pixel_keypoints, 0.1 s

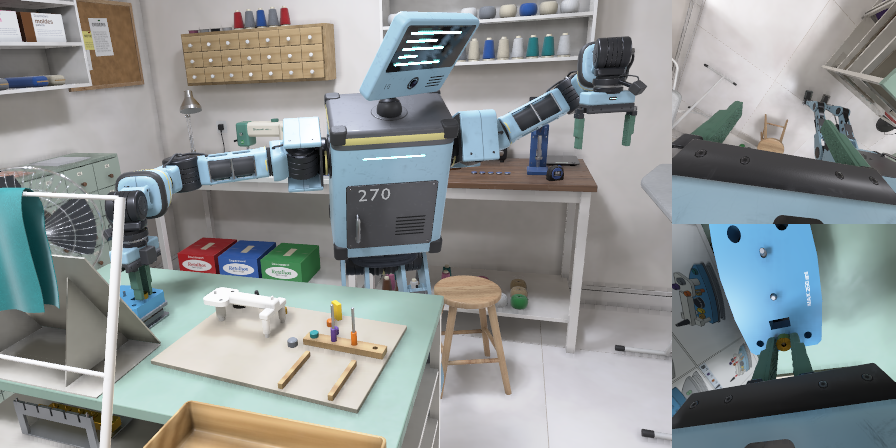R -449 159 1195, 6 95 31, 33 -31 89, 18. L 651 -199 1254, 5 95 31, -100 7 -5, 110. Base. Camera 1460, -5 -95 -31

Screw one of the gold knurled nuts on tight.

R299528500303602509312598491 L769302500 B500500500
